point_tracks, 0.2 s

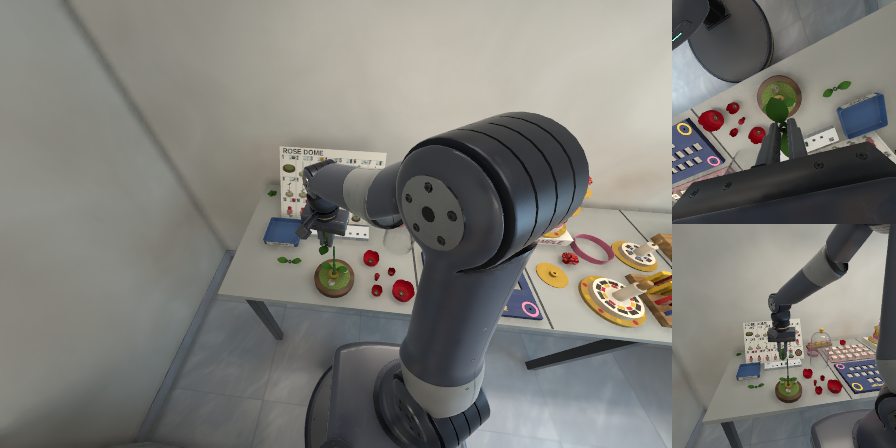R -27 48 653, 0 63 78, -97 -20 16, 13. Base. Head 6 50. Camera 779, 0 -64 -77
0: (323.6, 211.6, 0.560)
1: (330.9, 241.4, 0.650)
2: (319.7, 239.0, 0.655)
base: (0.000, 0.000, 0.000)
head: (0.099, 0.878)

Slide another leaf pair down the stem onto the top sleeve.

0: (329.4, 210.9, 0.565)
1: (336.0, 240.6, 0.655)
2: (325.3, 238.3, 0.660)
